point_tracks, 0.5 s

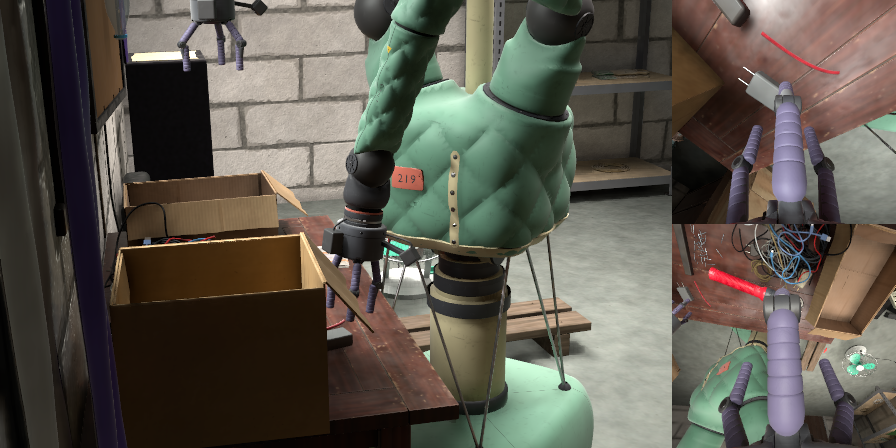R -229 -297 1745, 3 96 29, -83 -14 54, 102. L 24 140 1518, -13 97 21, 1 -21 98, 64. Camera 639, -2 -96 -29
0: (211.4, 3.9, 1.710)
1: (240.3, 69.7, 1.712)
2: (191.8, 66.5, 1.777)
10: (359.2, 237.4, 1.493)
11: (349.4, 299.6, 1.559)
12: (349.8, 314.7, 1.477)

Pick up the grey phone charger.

0: (211.4, 3.9, 1.709)
1: (240.3, 69.8, 1.712)
2: (191.7, 66.6, 1.777)
10: (357.5, 252.7, 1.499)
11: (347.7, 314.0, 1.565)
12: (348.1, 329.8, 1.482)
